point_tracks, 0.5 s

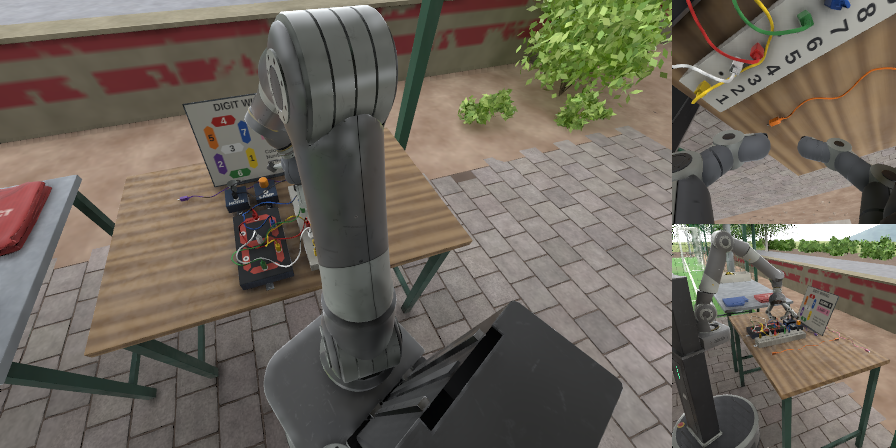R -46 -85 794, 39 57 72, 27 -82 51, 25, tips 0 -25 158, 30 125 157, 0 23 160, -30 125 157. Base. Head -41 53. Camera 1559, 0 -60 -80
0: (300.7, 166.3, 0.707)
1: (317.5, 200.9, 0.782)
2: (321.9, 189.5, 0.805)
3: (0.000, -0.025, 0.158)
4: (0.030, 0.125, 0.157)
5: (0.000, 0.023, 0.160)
6: (-0.030, 0.125, 0.157)
base: (0.000, 0.000, 0.000)
head: (-0.707, 0.923)

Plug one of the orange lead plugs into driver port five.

0: (327.6, 167.1, 0.771)
1: (339.7, 204.9, 0.814)
2: (350.2, 196.9, 0.828)
3: (0.000, -0.026, 0.158)
4: (0.030, 0.124, 0.156)
5: (0.000, 0.024, 0.161)
